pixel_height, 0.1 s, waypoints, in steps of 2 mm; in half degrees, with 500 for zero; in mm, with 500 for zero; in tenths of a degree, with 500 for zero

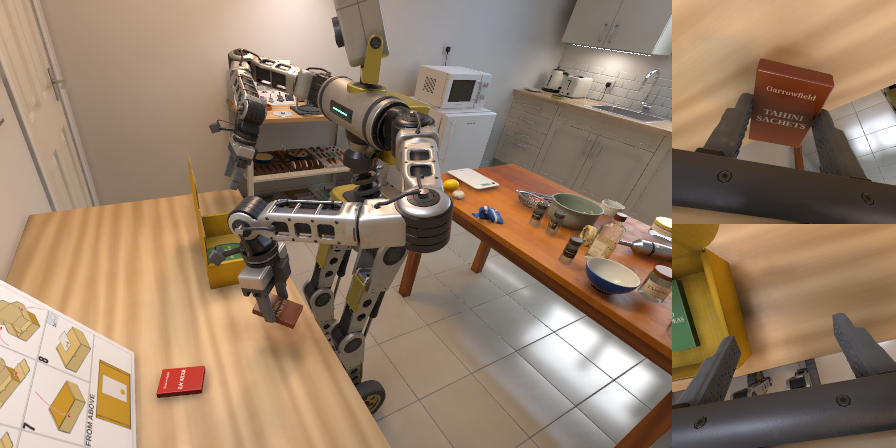R -271 471 969, -31 94 -14, -41 0 91, 84. L -71 527 521, 22 98 0, 27 -6 96, 54. Base. Camera 1466, 5 53 85, 100 -10 0

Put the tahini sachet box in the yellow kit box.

R230178497500500500500 L268293469501532504498 B500500500
